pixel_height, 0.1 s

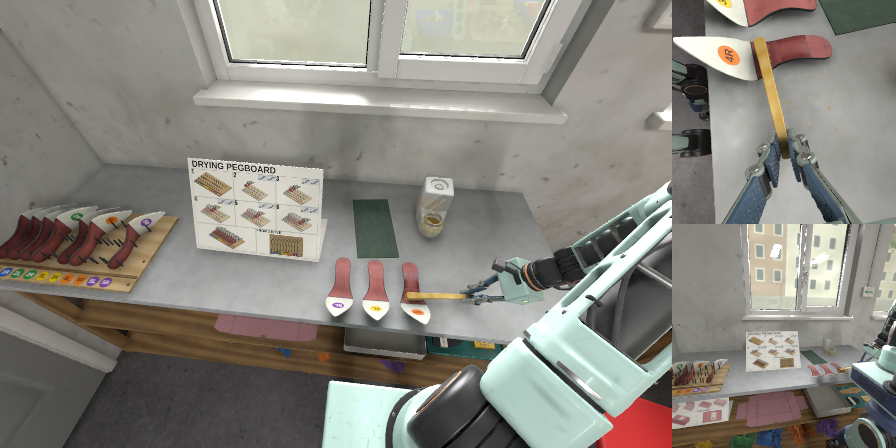R 378 723 360, -41 89 19, 5 -18 98, 13. Base. Head 6 49. Camera 762, 0 75 66, 100 0 0

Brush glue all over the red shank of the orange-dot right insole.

R469295040500500500497 B500500500 E499500
